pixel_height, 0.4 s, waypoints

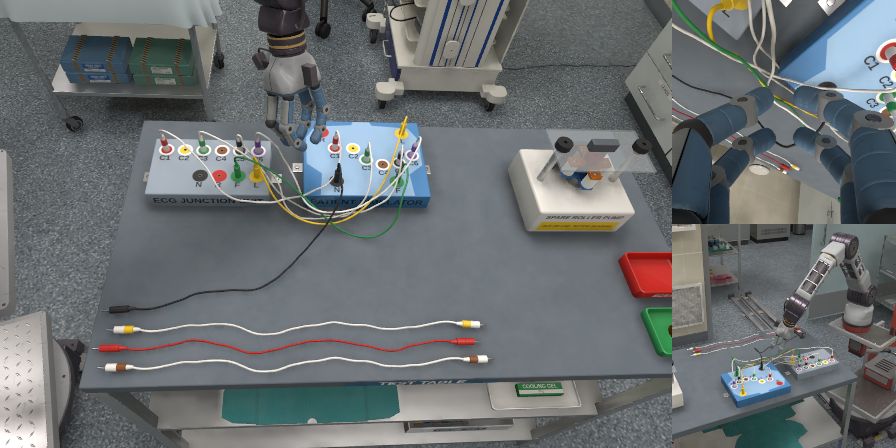R -15 617 582, 16 93 -34, 68 15 72, 14, tips 18 -15 147, 18 15 147, -18 15 146, -18 -15 146. Base. Camera 767, 6 84 55, 100 -8 0

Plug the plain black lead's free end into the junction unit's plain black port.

R249165160490473542499t500501500i500500500m500500500r500499500
